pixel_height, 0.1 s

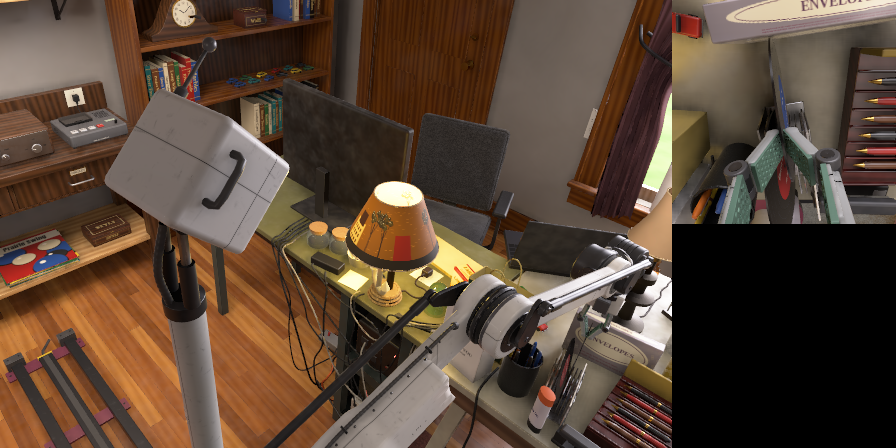R 695 931 925, -1 100 0, 81 0 -59, 2. Base. Camera 1096, 3 56 83, 100 -5 0

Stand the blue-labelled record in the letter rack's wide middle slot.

R588330173500500500498 B500500500
